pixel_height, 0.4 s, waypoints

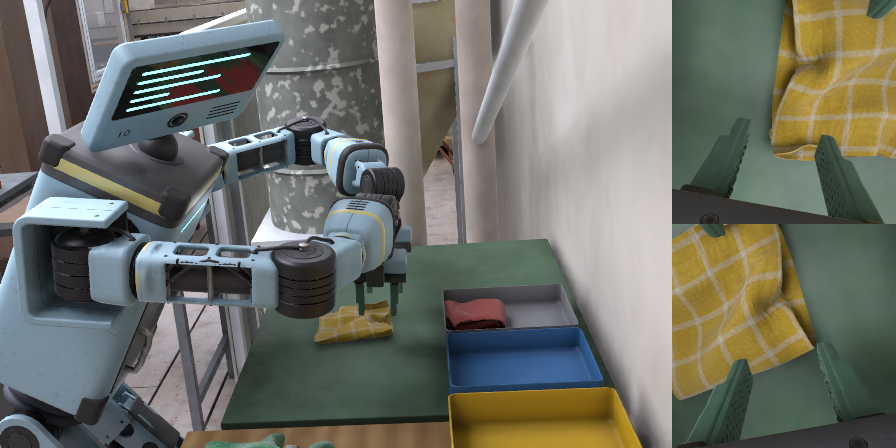R 19 656 1522, -4 98 21, 99 6 -11, 50. L 39 656 1629, -6 98 -20, -99 -4 10, 50. Base. Camera 720, -3 30 95, 100 9 0

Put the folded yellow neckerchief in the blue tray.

R383306063501486498500 L382286063500486500500
